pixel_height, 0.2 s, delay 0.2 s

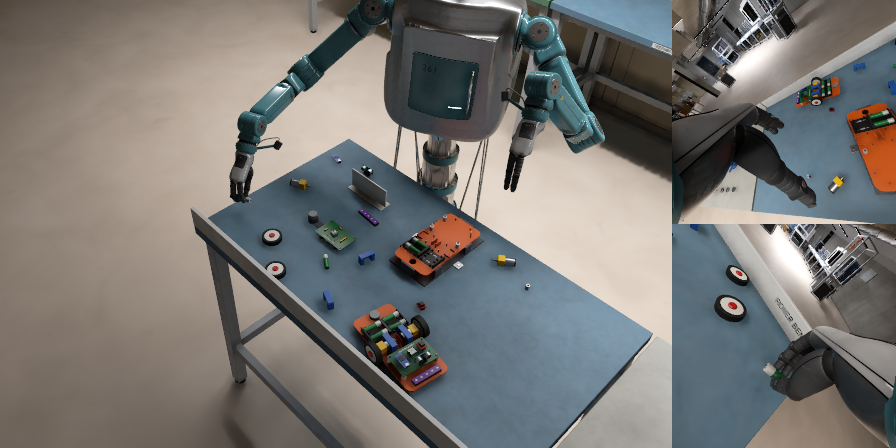R -287 1335 1516, -2 100 -3, -42 -4 -91, 9, tips 16 37 123, 23 61 124, 7 60 124. L 447 1062 1295, 0 100 0, 37 0 93, 96, tips 15 12 123, 21 -106 124, 4 -106 125. Base. Camera 1389, 0 69 72, 100 0 0

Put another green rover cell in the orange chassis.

R243194057500500500491t501508497i499495499m499495498 L513171327
